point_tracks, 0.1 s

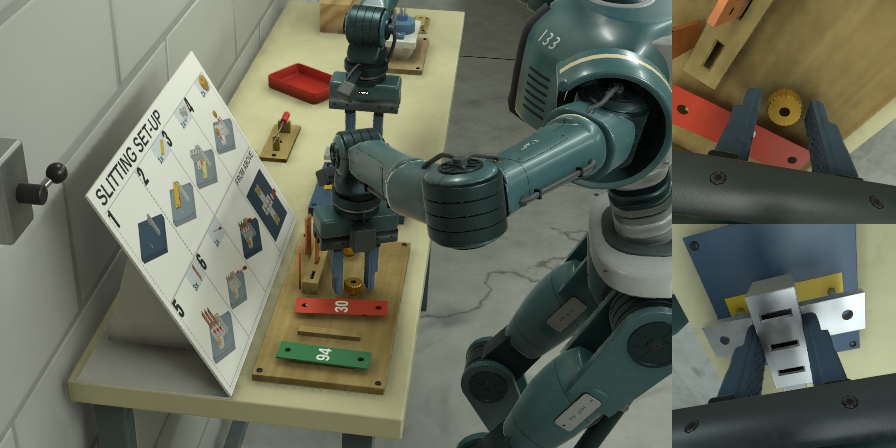R 45 -129 1748, -2 85 52, -99 -9 12, 30. L 25 83 1525, -2 86 52, 96 -12 25, 37. Base. Camera 891, 1 -86 -52
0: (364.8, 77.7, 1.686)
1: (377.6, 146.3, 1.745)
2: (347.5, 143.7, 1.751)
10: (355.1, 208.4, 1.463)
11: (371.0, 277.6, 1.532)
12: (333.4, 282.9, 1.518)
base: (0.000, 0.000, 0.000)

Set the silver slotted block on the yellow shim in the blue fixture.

0: (364.6, 86.5, 1.694)
1: (374.8, 154.3, 1.754)
2: (349.6, 152.1, 1.759)
10: (355.3, 208.4, 1.462)
11: (371.1, 277.7, 1.531)
12: (333.5, 283.0, 1.517)
